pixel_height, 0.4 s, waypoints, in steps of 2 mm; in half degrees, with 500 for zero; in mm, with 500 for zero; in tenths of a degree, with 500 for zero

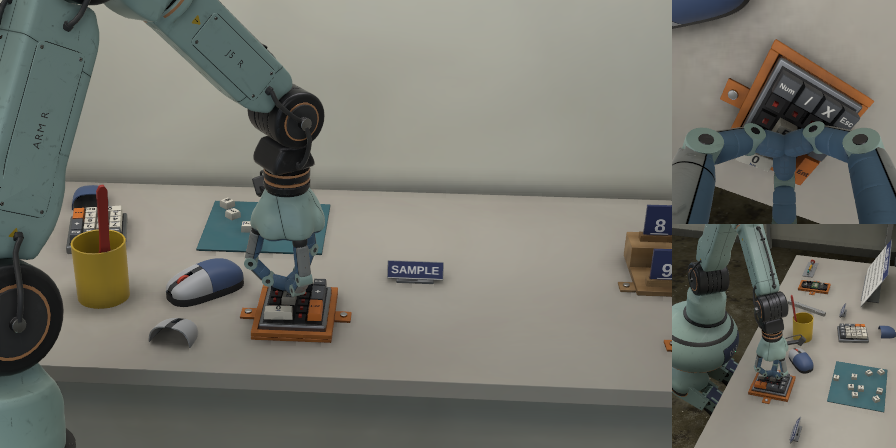R -62 750 1299, 0 100 0, 100 0 -7, 0, tips 0 -6 132, 5 3 132, -5 3 132. Base. Camera 1592, 0 45 89, 100 0 0

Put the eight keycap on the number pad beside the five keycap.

R287283424502498498518t500516485i478487476m521487477 B500500500
